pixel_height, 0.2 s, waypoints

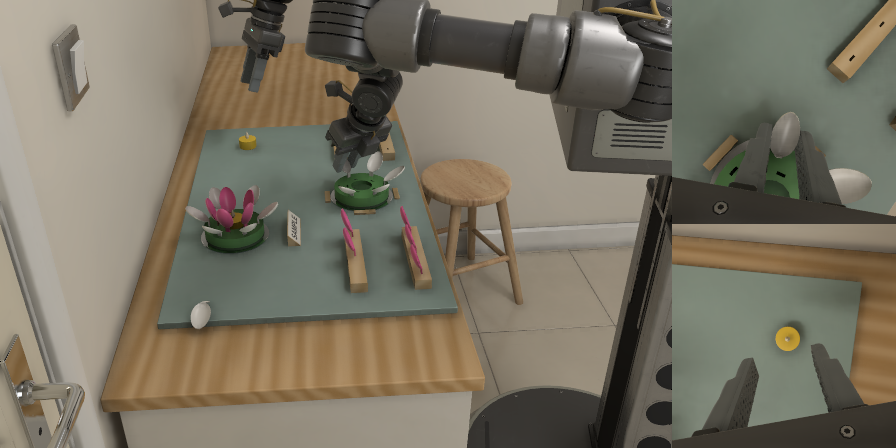R -196 519 1463, -32 94 -13, -38 0 93, 49. L 2 616 1261, -28 87 42, 83 0 55, 23. Base. Camera 679, -1 51 86, 100 3 0

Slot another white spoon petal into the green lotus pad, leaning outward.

R249081160 L344162062500501500511 B500500500
